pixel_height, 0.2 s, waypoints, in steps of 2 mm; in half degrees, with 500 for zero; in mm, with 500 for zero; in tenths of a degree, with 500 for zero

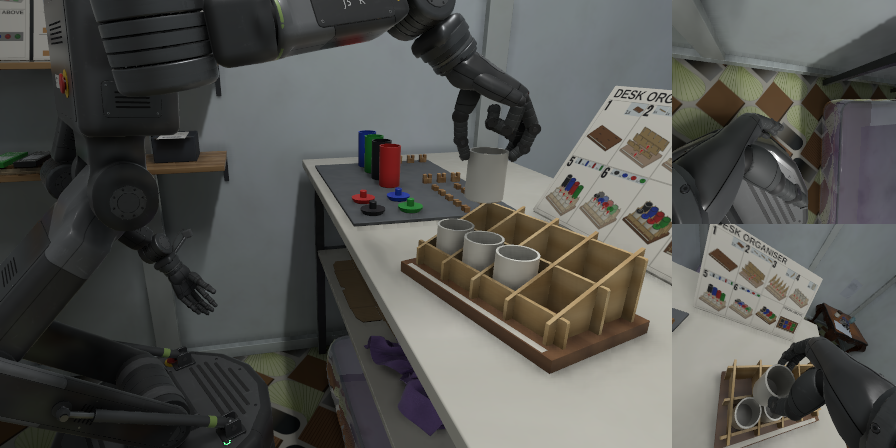R 214 128 644, 6 99 14, 99 -5 -9, 48, tips 15 15 124, 24 77 125, 6 77 125, -10 42 56, -22 42 51. L -376 681 1219, 81 48 -32, 22 -77 -60, 96, tips 15 12 123, 21 -106 124, 4 -106 125, -13 -107 122, -28 -104 102. Base. Camera 1091, 0 34 94, 100 1 0

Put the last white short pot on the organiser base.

R521154485499510499485t501512498i500493499m500494499r500500500l500500500 L212297205t500500500i500500500m500500500 B500500500
